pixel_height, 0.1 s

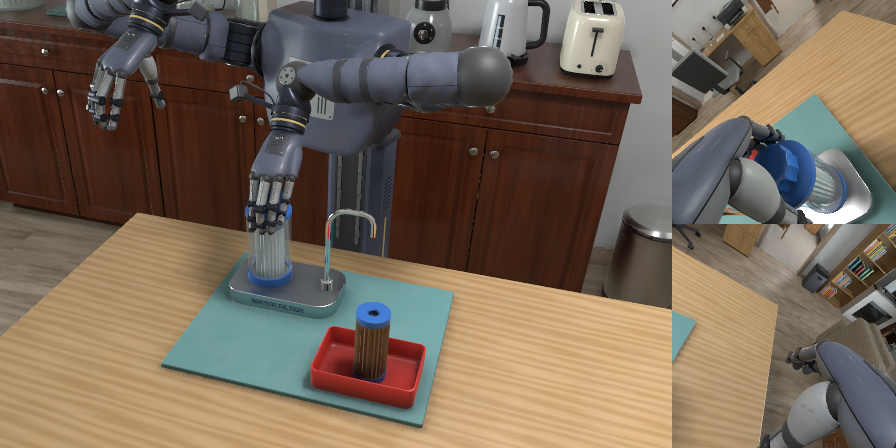R -334 449 1113, 0 100 0, -54 0 -84, 96, tips 15 -12 123, 21 106 124, 4 106 125, -13 107 122, -28 104 102. L -101 585 1022, -1 100 1, 28 0 96, 94, tips 15 8 124, 21 -102 126, 4 -101 125, -13 -102 122, -27 -98 105. Camera 760, 1 51 86, 100 -3 0

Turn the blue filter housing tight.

R134111310500500500500 L266209175499444499501t501500500i500500500m500500500r500500500l499497498
